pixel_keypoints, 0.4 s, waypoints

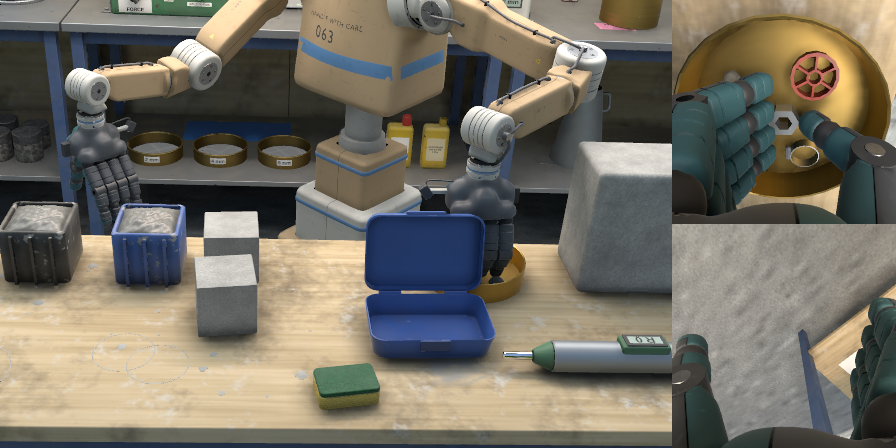R -555 -68 2044, -5 87 49, 73 36 -57, 156, tips 0 -96 181, 43 93 184, 14 93 184, -14 93 184, -43 93 184. L 261 68 1682, -3 89 46, -9 -46 88, 25, tips 0 30 180, 43 -21 184, 14 -21 184, -14 -21 184, -43 -21 184. Camera 1699, 5 -87 -49

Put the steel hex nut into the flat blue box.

R259385500242436500285475500 L641464499631540498637556500t500500500i500505500m500498500r500497500l500505500
